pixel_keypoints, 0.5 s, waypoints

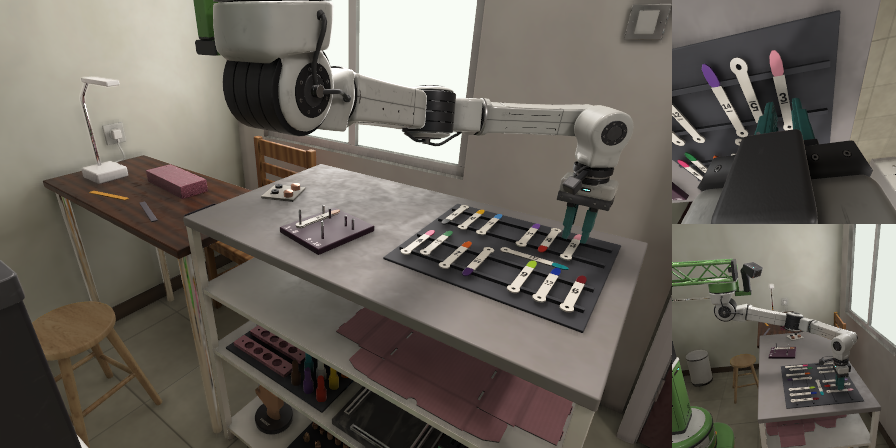R 508 21 912, 1 90 44, 78 27 -57, 24. Base. Camera 1321, -1 -90 -44

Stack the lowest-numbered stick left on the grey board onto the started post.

R748448512724522511746530511 B500500500
